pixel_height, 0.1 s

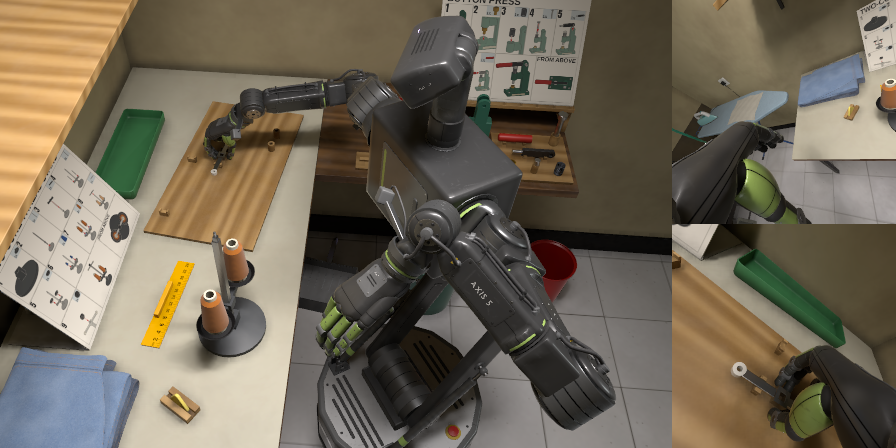R -305 1282 1382, 0 100 2, -98 0 20, 27, tips 15 25 124, 24 67 125, 6 67 126, -10 40 66, -21 39 60. L 49 863 550, 0 100 1, 89 0 45, 96, tips 15 12 123, 21 -106 124, 4 -106 125, -13 -107 122, -28 -104 102. Base. Camera 1311, 2 75 66, 100 -2 0

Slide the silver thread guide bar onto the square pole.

R221154029500500500492t500504500i500495500m500494500r500500500l500500499 L355321448 B500500500
